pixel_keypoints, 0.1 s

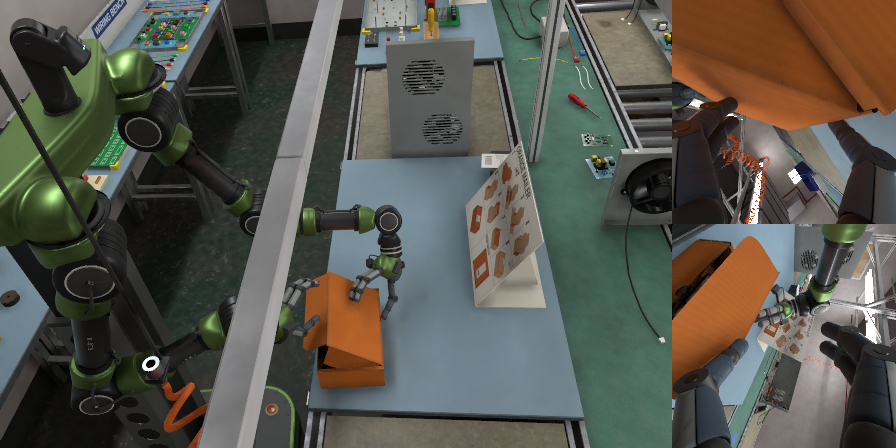R -56 189 1413, 64 -34 69, -9 -93 -36, 80, tips 0 -49 146, 12 48 147, -12 48 147. L 94 217 1557, -43 87 -23, 70 48 53, 100, tips 0 59 146, 12 -58 147, -12 -59 147. Base. Camera 1342, -11 -72 -69

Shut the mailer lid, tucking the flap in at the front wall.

R431636537471626528469581522i500500500m500500500 L552561501549634502518605499t500500500i500500500m500500500 B500500500
